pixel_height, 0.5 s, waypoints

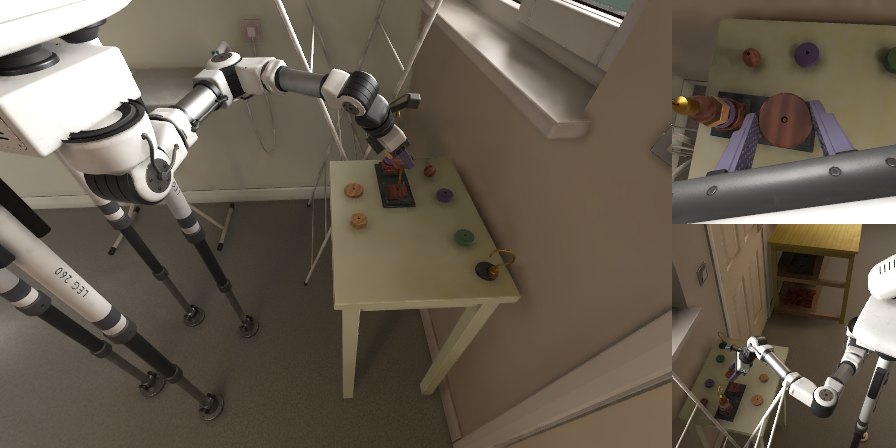R 161 442 648, 54 81 21, 36 0 -93, 54. Base. Camera 580, -1 73 69, 100 2 0

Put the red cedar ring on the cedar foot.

R400166107500500500497 B500500500
